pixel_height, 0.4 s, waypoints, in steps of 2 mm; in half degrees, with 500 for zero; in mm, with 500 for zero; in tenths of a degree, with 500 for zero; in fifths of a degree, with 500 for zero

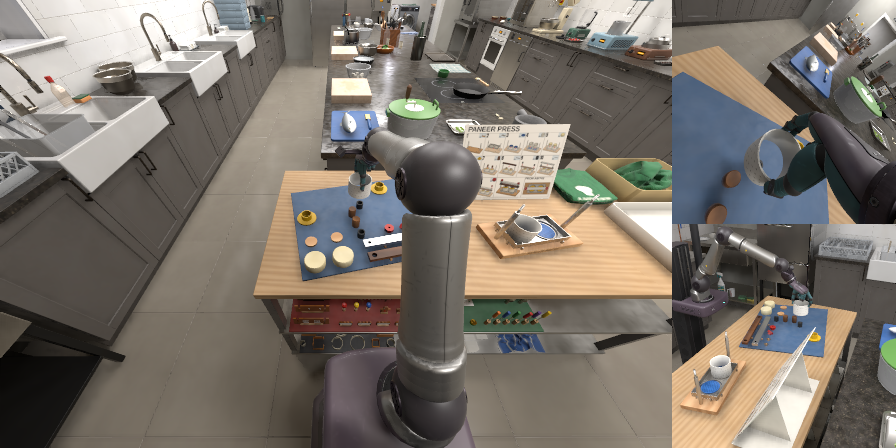R 91 506 677, 0 100 1, -8 -1 100, 79, tips 15 0 125, 24 94 126, 6 94 126, -11 43 56, -22 42 51. Base. Head 0 48. Camera 1510, 0 74 67, 100 0 0

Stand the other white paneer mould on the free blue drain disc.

R409176521499531500485t501518501i499489501m500491500r500500500l500500500 B500500500
